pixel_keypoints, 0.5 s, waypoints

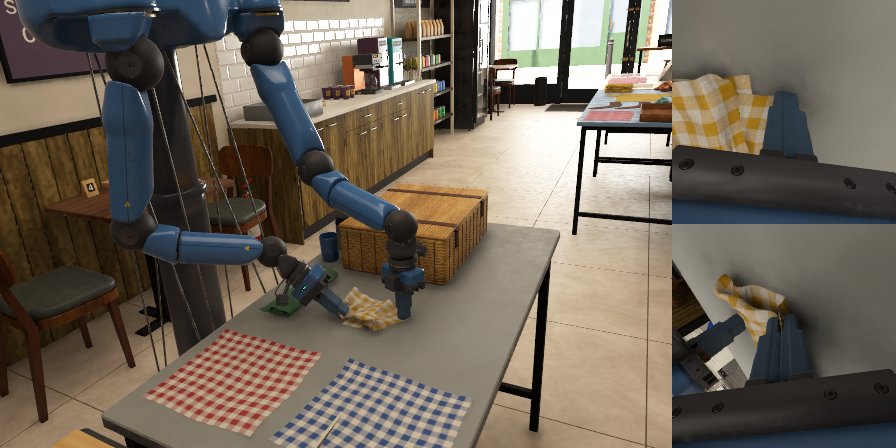R 15 211 1255, 77 64 3, -54 61 59, 3. L 164 214 1238, 7 94 34, 64 21 -74, 0. Base. Camera 1451, -7 -94 -34

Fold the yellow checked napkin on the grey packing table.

R467581500509623498501632502 L564559514570628514563625512 B500500500
